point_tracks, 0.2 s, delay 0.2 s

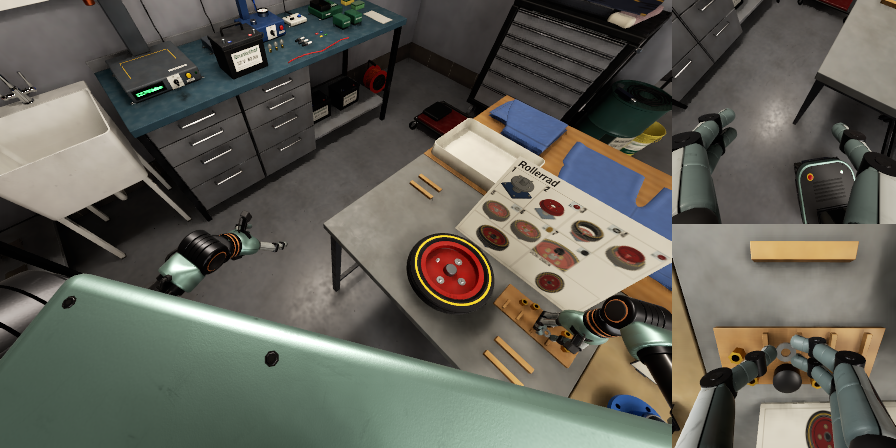R 593 305 690, 0 52 86, -68 -63 38, 14, tips 0 -16 145, 12 15 146, -12 15 146. L -211 39 730, 25 -8 97, 92 34 -21, 107, tips 0 63 145, 12 -61 147, -12 -62 147. Base. Camera 797, 0 -51 -86
0: (584.9, 325.2, 0.587)
1: (553.9, 337.1, 0.684)
2: (541.6, 327.4, 0.697)
3: (0.000, -0.016, 0.145)
4: (0.012, 0.015, 0.146)
5: (-0.012, 0.015, 0.146)
10: (238.2, 242.3, 0.614)
11: (282.3, 243.8, 0.717)
12: (245.4, 228.7, 0.743)
13: (0.000, 0.063, 0.145)
14: (0.012, -0.061, 0.147)
15: (-0.012, -0.062, 0.147)
base: (0.000, 0.000, 0.000)

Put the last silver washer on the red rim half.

0: (556.5, 294.0, 0.576)
1: (527.0, 307.3, 0.676)
2: (519.2, 304.5, 0.680)
3: (0.000, -0.003, 0.140)
4: (0.012, 0.005, 0.143)
5: (-0.012, 0.005, 0.143)
10: (237.8, 242.3, 0.615)
11: (282.0, 243.8, 0.717)
12: (245.2, 228.7, 0.744)
15: (-0.012, -0.062, 0.146)
